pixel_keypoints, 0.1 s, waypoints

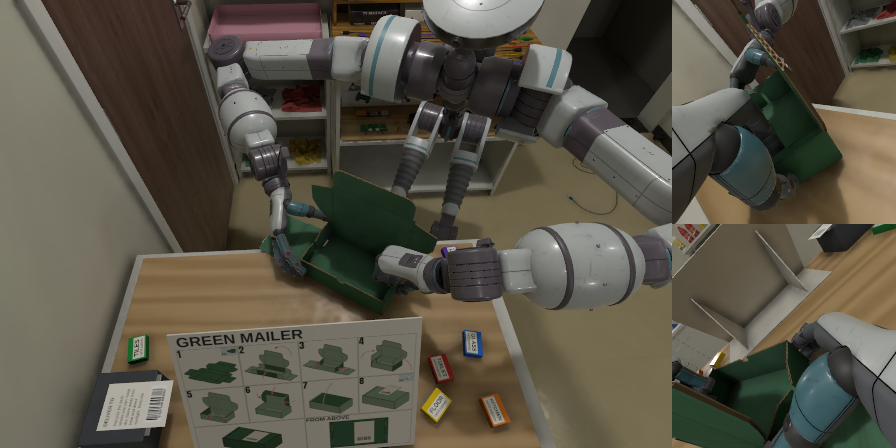R -42 48 920, 83 55 4, -50 77 -39, 119, tips 20 -14 149, 30 137 148, 6 140 148. L 127 135 857, -8 56 83, 83 49 -26, 0, tips 23 -40 152, 26 -64 149, 9 -55 85. Base. Camera 818, 1 -61 -79

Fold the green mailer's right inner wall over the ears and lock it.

R441488499496497499469563501t500504501i500496501m500495501 L566550503558591503550584503t502471489i501507497m500500496 B500500500
